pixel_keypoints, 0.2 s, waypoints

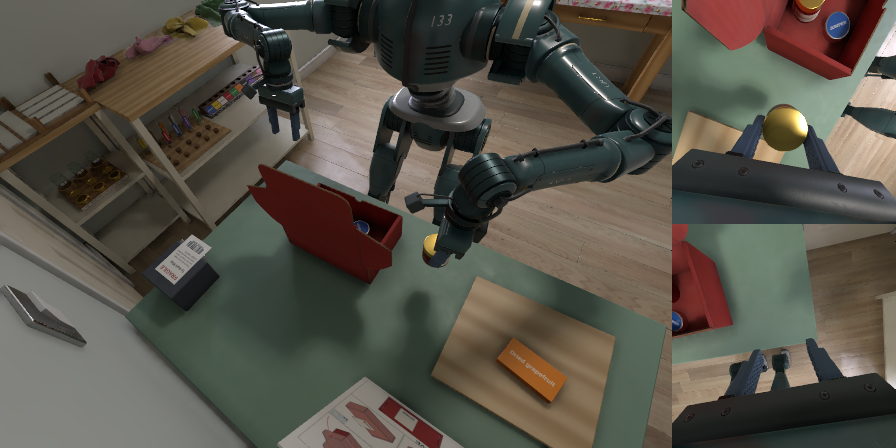R -134 -244 886, 1 72 69, -83 -38 41, 60. L 201 47 648, -5 52 85, 37 -78 50, 53. Base. Camera 704, -14 -59 -80

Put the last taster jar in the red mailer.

R443294500 L592467543580497534569536543 B500500500
